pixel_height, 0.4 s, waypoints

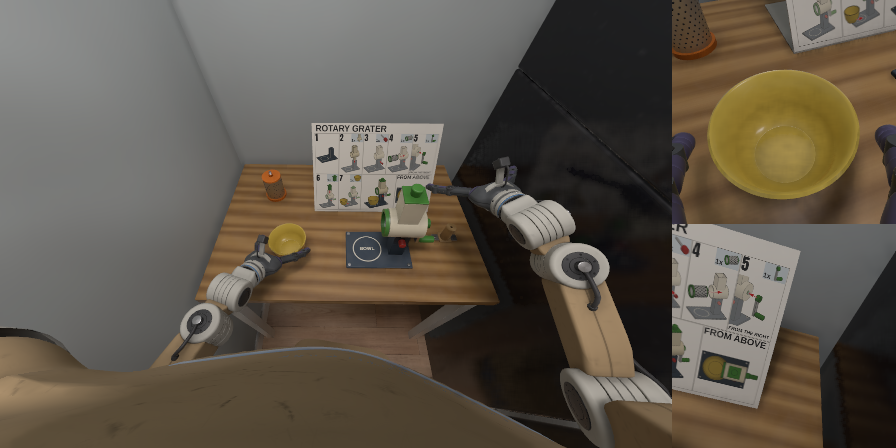R 341 401 436, -1 38 92, 98 -20 9, 126, tips 0 -101 126, 0 101 129. L -159 590 344, 26 54 80, 95 0 -31, 126, tips 0 75 146, 0 -74 147. Base. Camera 660, 0 81 58, 100 0 0

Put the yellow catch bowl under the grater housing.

R467175259t500500500i500501499 L286241059501500500500t500499501 B500500500
